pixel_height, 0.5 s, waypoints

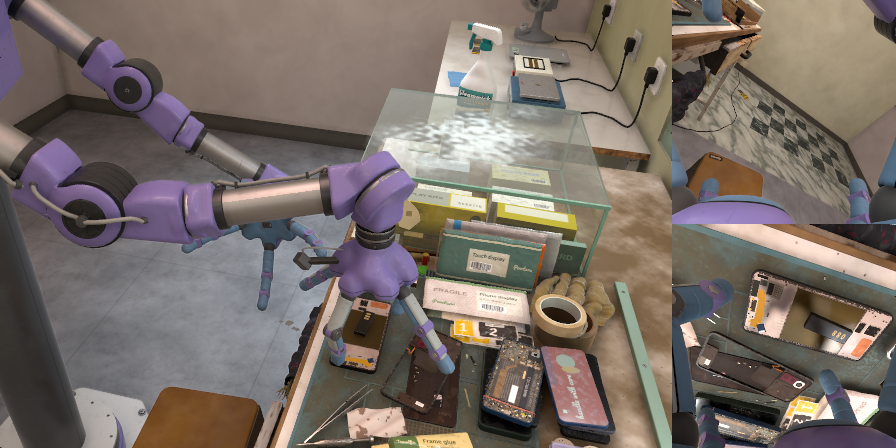R 86 675 694, 3 100 -3, 66 0 75, 135, tips 0 -77 179, 146 0 157, 0 77 179, -146 0 157. L -137 690 910, -16 -4 -99, -11 -99 6, 195, tips 0 137 159, 138 0 162, 0 -138 162, -138 0 162. Camera 725, 2 56 83, 100 -4 0

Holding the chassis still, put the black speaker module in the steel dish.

R370341018501494500501t500500500i500500500m500501500r500500500 Lt500500500i500500500m500500500r500500500
